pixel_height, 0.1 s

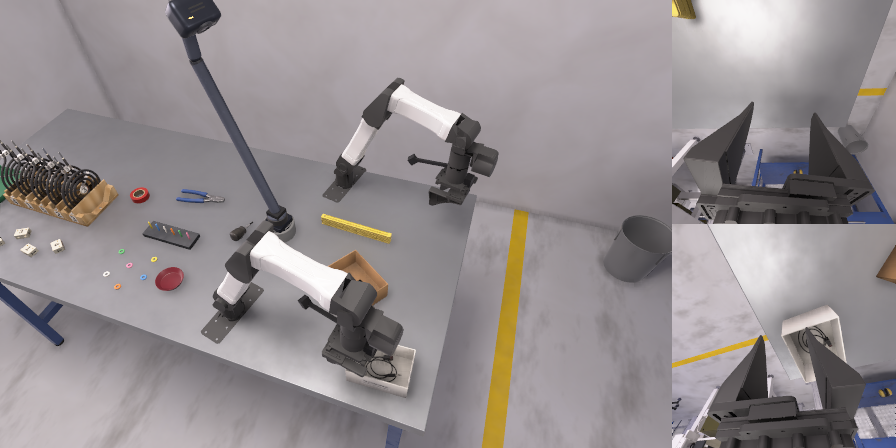R -43 936 436, -4 100 -1, 48 2 88, 54. L 267 946 936, -1 100 -1, 55 1 83, 75. Camera 1056, -3 75 66, 100 5 0

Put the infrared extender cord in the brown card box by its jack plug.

R347349121496493495476
